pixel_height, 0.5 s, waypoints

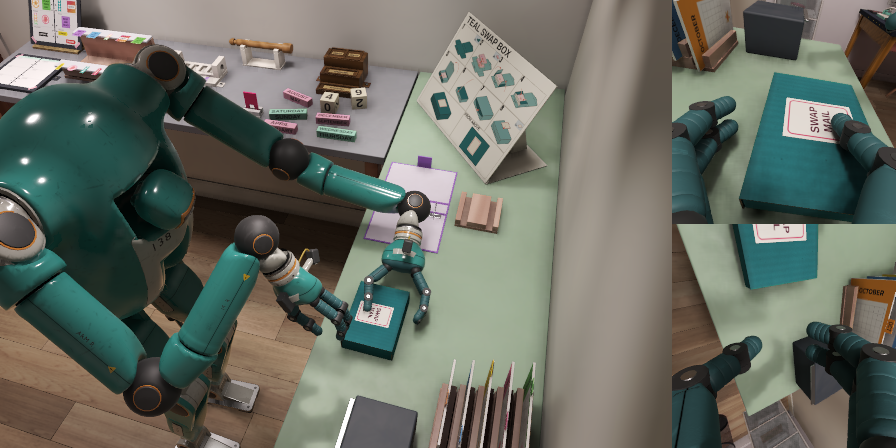R -59 863 552, 44 88 -18, 82 -47 -32, 39, tips 0 -29 146, 12 28 147, -12 28 147. L 68 946 646, -25 34 -91, -97 -8 24, 86, tips 0 52 146, 12 -50 147, -12 -51 147. Base. Camera 989, -4 73 69, 100 5 0

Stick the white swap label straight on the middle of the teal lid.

R327328126500500499501t500500500i500500500m500501500 L394311035501499500488t500498501i500500500m500500500 B500500500
